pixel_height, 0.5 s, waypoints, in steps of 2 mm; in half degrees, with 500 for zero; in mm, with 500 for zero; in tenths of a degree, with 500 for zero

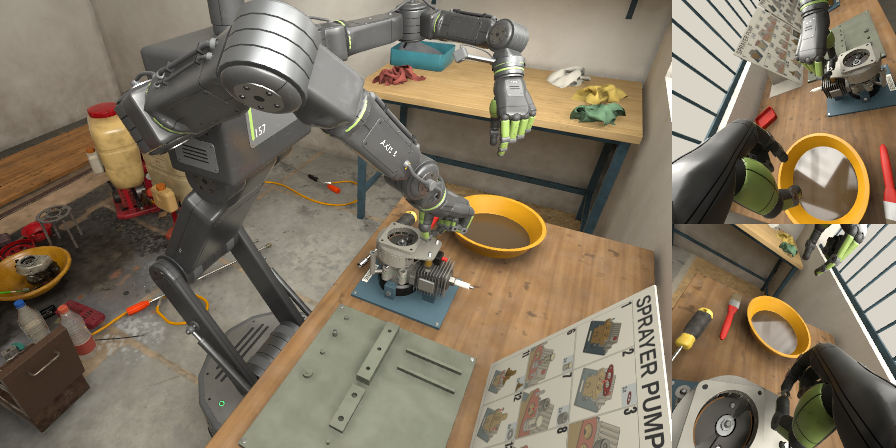R 187 521 650, 2 100 3, 80 -4 60, 0, tips 17 35 106, 19 55 108, 6 45 63, -10 43 56, -22 42 51. L 345 429 853, 0 100 0, -2 0 100, 19, tips 15 -23 124, 15 -71 126, 6 -43 74, -10 -40 66, -21 -39 60. Base. Camera 1476, -1 60 80, 100 2 0

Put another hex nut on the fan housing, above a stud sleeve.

R438238476500503499499t501503498i500495498m500499501r500500500l500500500 L496144524500501500501t499500500i500500500m500500500l501500499 B500500500
